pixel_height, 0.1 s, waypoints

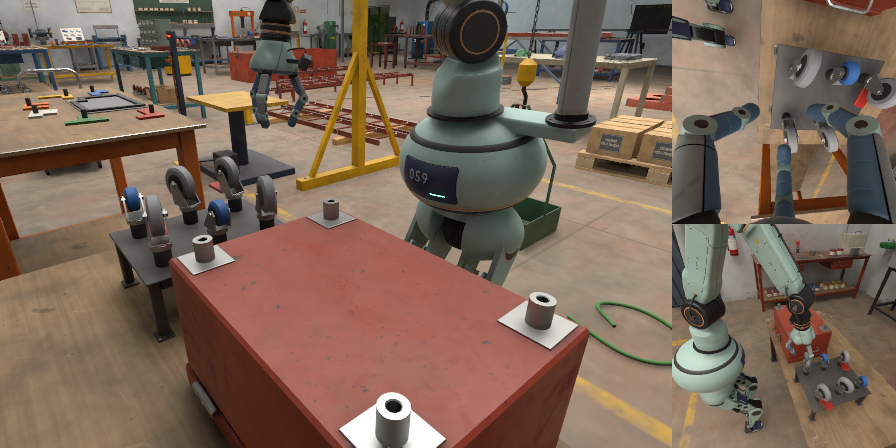R -132 173 891, -9 99 -9, -96 -11 -27, 60, tips 0 -39 146, 32 19 147, -32 19 147. Base. Camera 523, 0 42 91, 100 1 0

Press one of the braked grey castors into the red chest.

R268121343508495504487t500501500i495497499m505497499 B500501500
